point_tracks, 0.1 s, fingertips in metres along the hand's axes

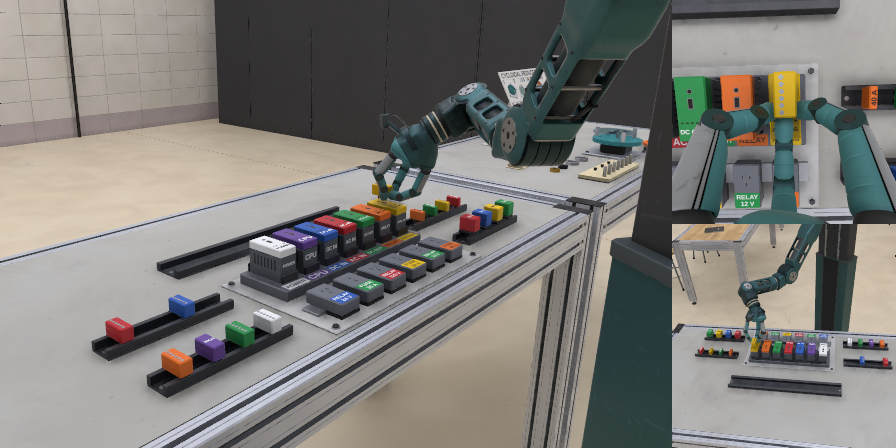R 113 -58 1288, -36 75 56, 90 13 41, 7, tips 0 -15 151, 16 9 152, -1 0 145. Base. Camera 1245, 2 -95 -31
0: (416.6, 145.5, 1.221)
1: (385.3, 193.2, 1.283)
2: (396.7, 195.2, 1.293)
3 thumb: (0.000, -0.015, 0.151)
4 index: (0.016, 0.009, 0.152)
5 middle: (-0.001, 0.000, 0.145)
base: (0.000, 0.000, 0.000)

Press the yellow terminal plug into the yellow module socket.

0: (416.6, 150.3, 1.224)
1: (384.7, 197.3, 1.285)
2: (396.6, 199.3, 1.296)
3 thumb: (0.002, 0.010, 0.135)
4 index: (-0.013, -0.016, 0.125)
5 middle: (0.005, -0.003, 0.140)
